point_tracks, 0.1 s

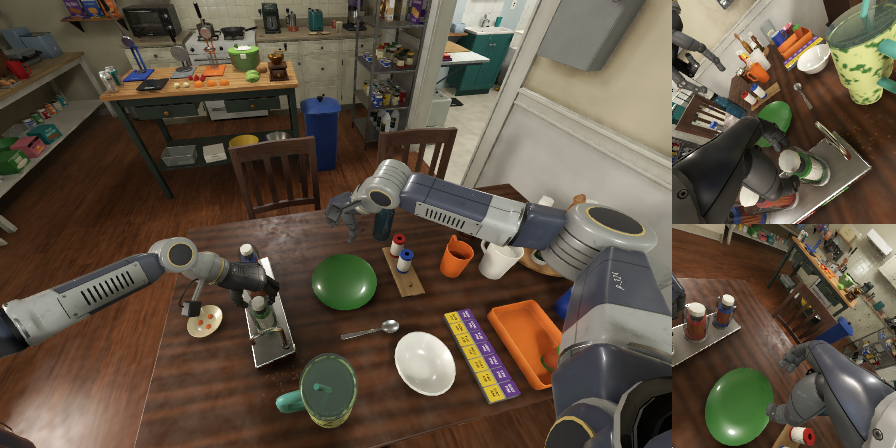R 16 16 670, 0 70 71, -58 -58 57, 57, tips 15 11 124, 24 83 126, 6 83 125, -10 40 66, -22 39 60. L -197 193 652, -1 70 71, -96 19 -20, 45, tips 15 -17 124, 24 -76 125, 6 -77 125, -10 -40 65, -22 -39 58. Base. Camera 778, 0 -70 -71
0: (342.0, 192.5, 0.585)
1: (350.4, 238.3, 0.648)
2: (332.7, 220.7, 0.692)
3: (0.015, 0.011, 0.124)
4: (0.024, 0.083, 0.126)
5: (0.006, 0.083, 0.125)
6: (-0.010, 0.040, 0.066)
7: (-0.022, 0.039, 0.060)
10: (245.0, 273.0, 0.567)
11: (243.0, 303.5, 0.646)
12: (269.5, 297.0, 0.659)
13: (0.015, -0.017, 0.124)
14: (0.024, -0.076, 0.125)
15: (0.006, -0.077, 0.125)
16: (-0.010, -0.040, 0.065)
17: (-0.022, -0.039, 0.058)
base: (0.000, 0.000, 0.000)

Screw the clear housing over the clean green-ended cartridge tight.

0: (342.0, 192.5, 0.585)
1: (350.4, 238.3, 0.648)
2: (332.6, 220.8, 0.692)
4: (0.024, 0.084, 0.126)
7: (-0.021, 0.039, 0.060)
10: (245.0, 272.8, 0.567)
11: (243.7, 306.6, 0.639)
12: (268.7, 294.0, 0.664)
14: (0.023, -0.077, 0.125)
17: (-0.021, -0.039, 0.060)
